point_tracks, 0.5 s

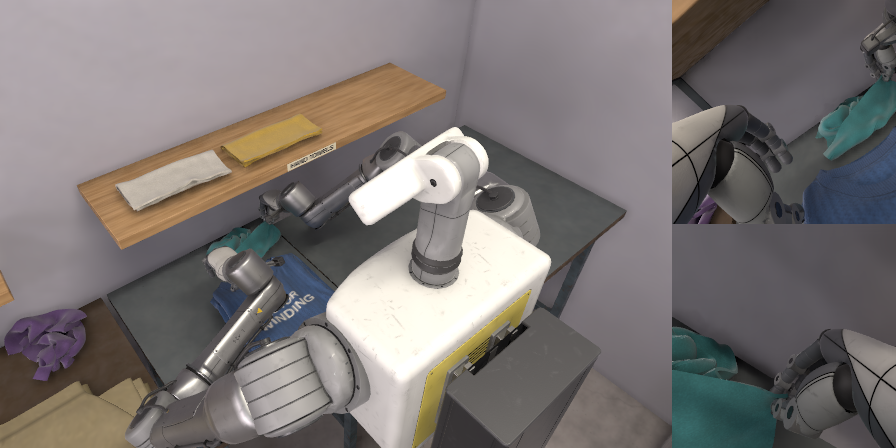R -206 -11 1624, -11 62 78, -57 -68 46, 0, tips 19 49 132, 26 63 135, 7 56 133, -11 56 131. L -272 135 1308, -16 58 80, 61 69 -38, 43, tips 14 -21 134, 25 -81 135, 6 -80 135, -11 -81 132. Base. Camera 1139, 0 -74 -67
0: (269.6, 193.9, 1.531)
1: (270.8, 221.6, 1.619)
2: (267.5, 217.2, 1.629)
3: (0.019, 0.049, 0.132)
4: (0.026, 0.063, 0.135)
5: (0.007, 0.056, 0.133)
6: (-0.011, 0.056, 0.131)
10: (226.8, 251.3, 1.212)
11: (233.8, 286.1, 1.296)
12: (220.3, 267.7, 1.320)
13: (0.014, -0.021, 0.134)
14: (0.025, -0.081, 0.135)
15: (0.006, -0.080, 0.135)
16: (-0.011, -0.081, 0.132)
base: (0.000, 0.000, 0.000)

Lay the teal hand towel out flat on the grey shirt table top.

0: (281.0, 189.2, 1.549)
1: (280.1, 216.0, 1.639)
2: (276.4, 211.8, 1.647)
3: (0.019, 0.063, 0.126)
4: (0.022, 0.049, 0.130)
5: (0.007, 0.055, 0.132)
6: (-0.011, 0.055, 0.131)
10: (226.8, 251.3, 1.213)
11: (233.8, 286.2, 1.296)
12: (220.3, 267.6, 1.320)
15: (0.007, -0.081, 0.135)
16: (-0.011, -0.082, 0.132)
